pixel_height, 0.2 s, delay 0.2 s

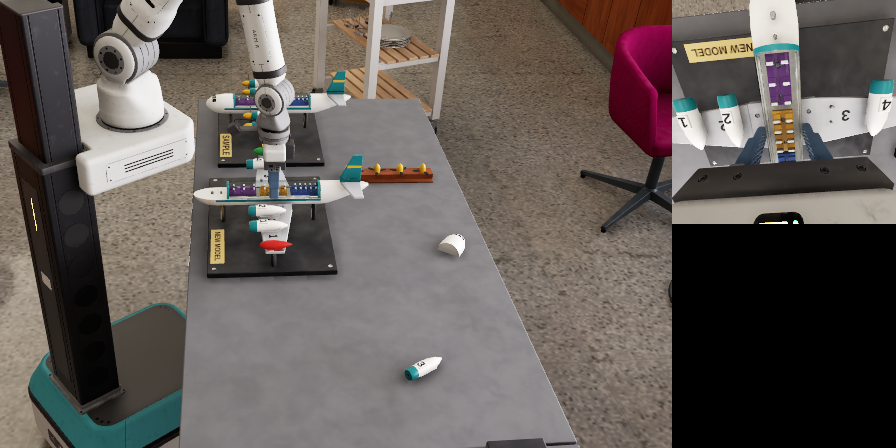R -94 966 1595, 0 100 0, -11 0 99, 52. Base. Camera 1073, 3 55 83, 100 -5 0

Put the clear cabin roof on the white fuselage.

R272188099500500500491 B500500500
